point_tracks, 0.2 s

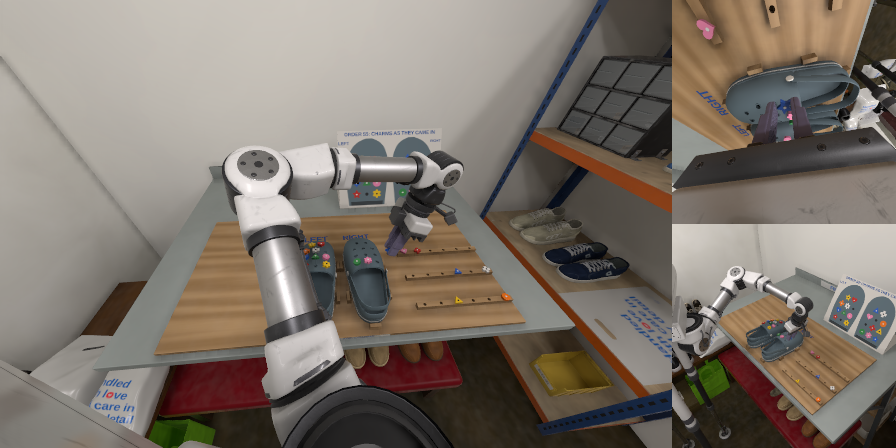R 145 62 587, -33 78 54, 11 60 -79, 20. Base. Camera 570, 0 -75 -66
0: (414.2, 209.6, 0.522)
1: (388.2, 241.6, 0.602)
2: (392.9, 252.0, 0.571)
base: (0.000, 0.000, 0.000)

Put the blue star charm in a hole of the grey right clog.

0: (408.8, 210.1, 0.518)
1: (383.5, 245.0, 0.588)
2: (385.7, 250.2, 0.572)
